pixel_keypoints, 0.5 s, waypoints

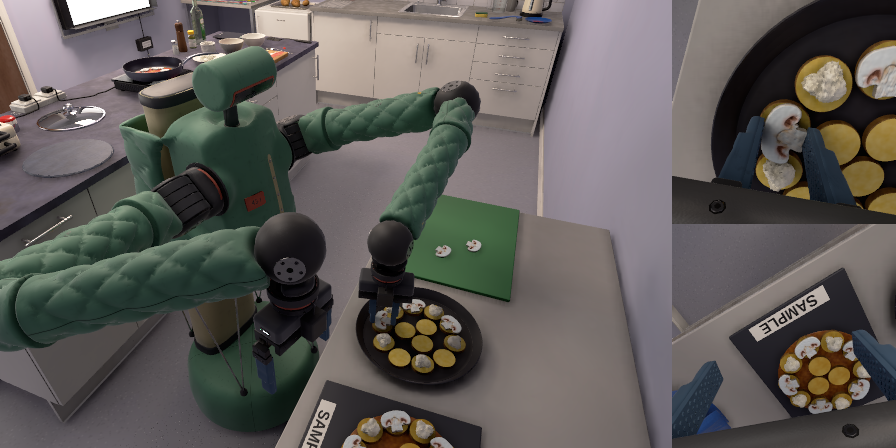R -58 199 671, -1 81 58, 61 -46 65, 110. L 104 206 987, -1 81 59, 99 9 -12, 34. Camera 775, 1 -81 -58

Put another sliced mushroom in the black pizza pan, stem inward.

R457611500 L549582507560644505531639506
